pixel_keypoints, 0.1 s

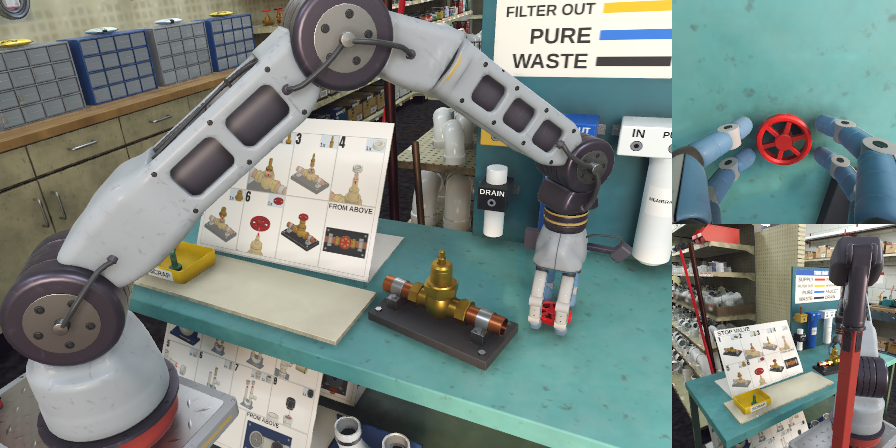R 346 137 809, 8 90 43, -51 41 -75, 61, tips 18 -38 146, 18 39 147, -18 39 147, -18 -39 147. Camera 514, -7 -90 -43

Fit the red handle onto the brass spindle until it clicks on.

R723528500719608498709645502t500503500i500496500m500496500r500504500
